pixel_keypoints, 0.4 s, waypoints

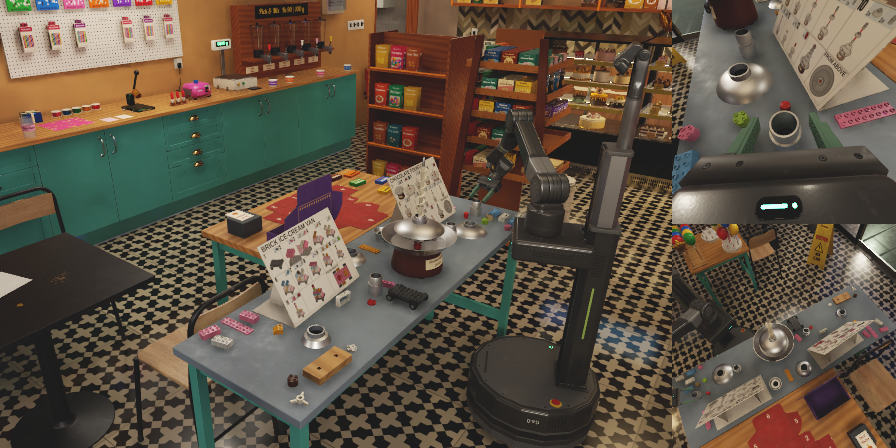R 700 -129 2757, -65 73 -23, -62 -32 72, 70. Base. Camera 1093, 0 -91 -41

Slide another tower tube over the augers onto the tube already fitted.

R653441502646470502632463502 B500500500
